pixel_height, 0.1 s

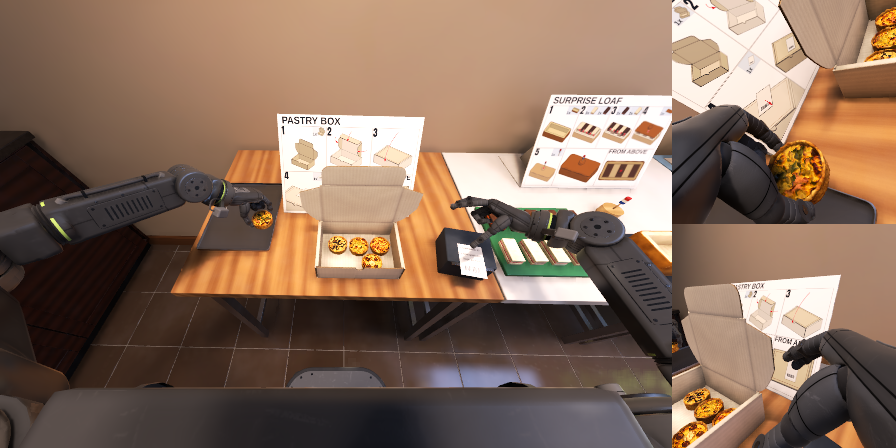R 300 416 315, -78 62 -4, -25 -26 93, 81, tips 13 -11 103, 20 89 104, 5 90 105, -8 34 56, -18 33 50. L -212 490 396, 10 99 -8, -67 0 -74, 33, tips 12 -9 104, 12 -70 105, 5 -38 53, -9 -34 48, -18 -35 43. Base. Head 0 53. Camera 586, 0 80 61, 100 0 0

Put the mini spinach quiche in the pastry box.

R464224170500500500500t500500500r500500500l500500500 L284228100499521500485t500488499i501512499m500500501r500499499l500500500 B500500500
